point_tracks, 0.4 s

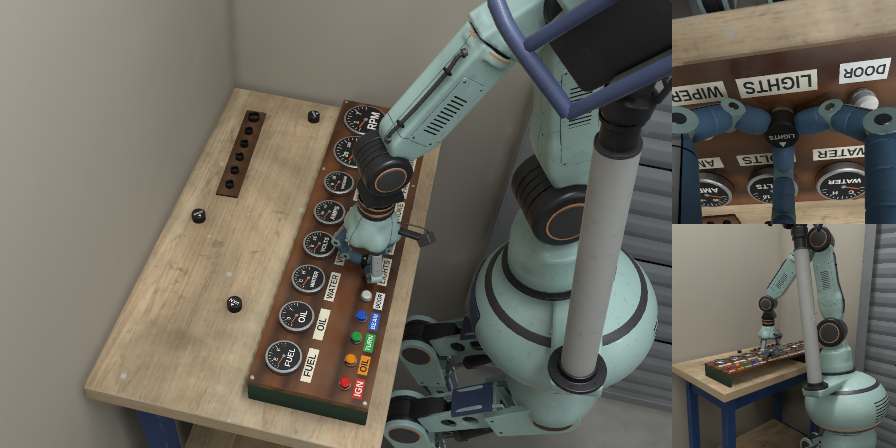R 53 70 1287, -6 64 77, -77 46 -44, 20, tips 0 -20 131, 15 8 131, -14 8 132. Camera 1084, 5 -65 -75
0: (372.6, 219.1, 1.195)
1: (374.6, 258.4, 1.295)
2: (357.2, 269.6, 1.278)
3: (0.000, -0.020, 0.131)
4: (0.015, 0.008, 0.131)
5: (-0.014, 0.008, 0.132)

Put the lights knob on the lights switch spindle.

0: (372.0, 199.2, 1.184)
1: (379.0, 238.0, 1.289)
2: (351.6, 253.9, 1.263)
3: (0.000, -0.030, 0.131)
4: (0.024, 0.014, 0.132)
5: (-0.025, 0.014, 0.132)
